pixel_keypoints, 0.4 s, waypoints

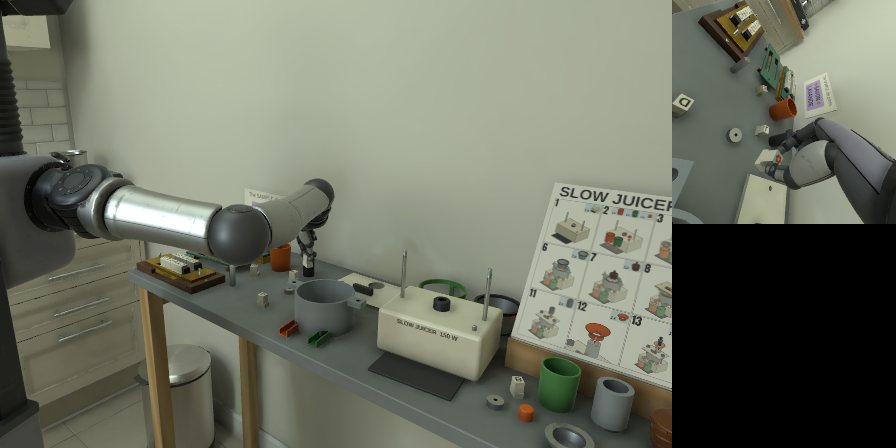R -67 72 1122, 15 90 42, -45 -31 84, 6, tips 13 26 104, 13 51 105, 5 38 53, -8 35 48. Base. Camera 1331, 2 -96 -28

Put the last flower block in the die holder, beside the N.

R421467537428533549422530537t501513496i502487495m500500500r500501499 B500500500
